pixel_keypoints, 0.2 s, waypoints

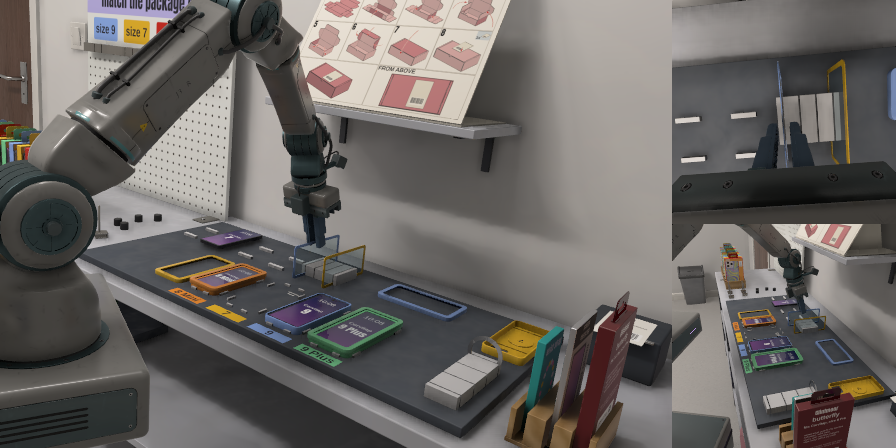R -41 32 1293, 8 88 46, 79 23 -57, 13. Base. Camera 1223, 9 -96 -26

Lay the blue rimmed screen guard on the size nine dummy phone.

R475444502474520502486526502 B500500500
